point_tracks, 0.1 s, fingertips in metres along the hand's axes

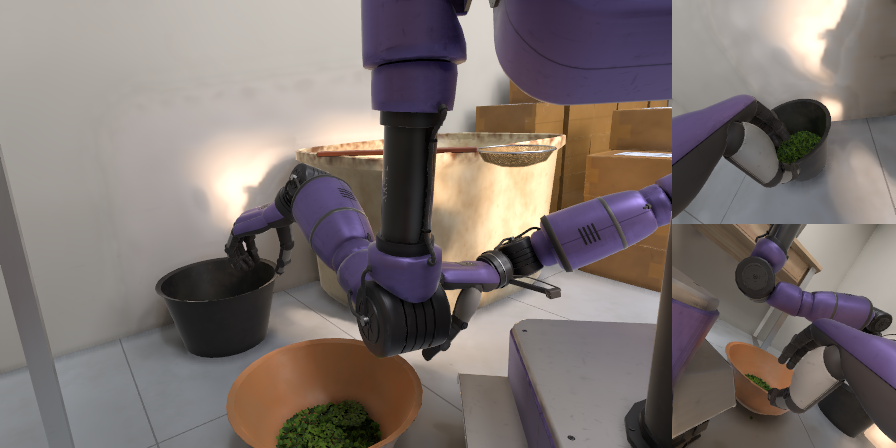R 172 251 942, -55 83 -8, -76 -54 -37, 66, tips 26 36 217, 37 128 219, 7 128 219, -22 129 213, -48 133 191. L -201 111 1261, -6 86 50, 90 26 -35, 62, tips 27 -38 218, 37 -126 219, 7 -126 219, -22 -127 213, -49 -131 191. Camera 683, -6 -97 -25
0: (444.2, 292.2, 0.952)
1: (428.3, 347.6, 0.958)
2: (400.8, 330.1, 0.926)
3 thumb: (0.026, 0.036, 0.217)
4 index: (0.037, 0.128, 0.219)
5 middle: (0.007, 0.128, 0.219)
6 ring: (-0.022, 0.129, 0.213)
7 little: (-0.048, 0.133, 0.191)
10: (264.3, 225.8, 1.200)
11: (277.4, 265.6, 1.247)
12: (253.5, 257.5, 1.275)
13 thumb: (0.027, -0.038, 0.218)
14 index: (0.037, -0.126, 0.219)
15 middle: (0.007, -0.126, 0.219)
16 ring: (-0.022, -0.127, 0.213)
17 little: (-0.049, -0.131, 0.191)

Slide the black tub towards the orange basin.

0: (444.2, 299.5, 0.958)
1: (428.1, 354.4, 0.965)
2: (400.9, 337.2, 0.932)
10: (265.3, 231.6, 1.206)
11: (278.1, 271.0, 1.253)
12: (254.4, 262.7, 1.281)
14 index: (0.037, -0.126, 0.220)
